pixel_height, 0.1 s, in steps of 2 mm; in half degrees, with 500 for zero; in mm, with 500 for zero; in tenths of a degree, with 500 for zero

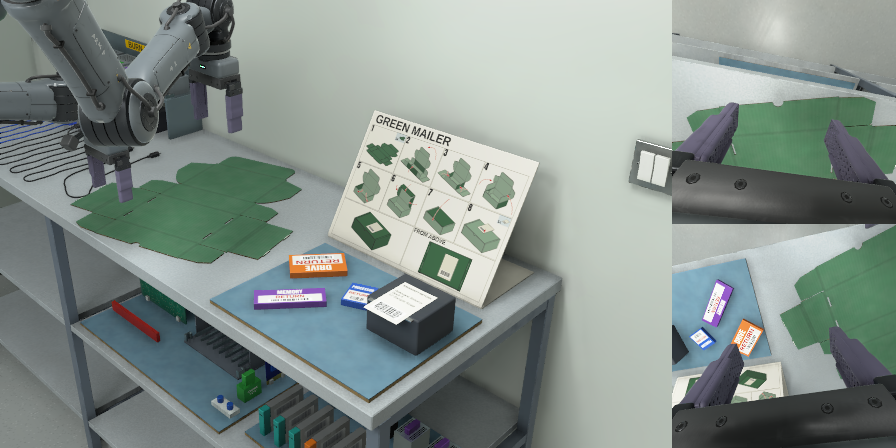R -225 520 1424, 0 100 0, -72 0 70, 94. L -469 701 1493, 0 100 0, -72 0 70, 94. Base. Camera 1701, 0 47 89, 100 -1 0

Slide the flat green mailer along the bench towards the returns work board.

R216118590 L111187500 B506507498
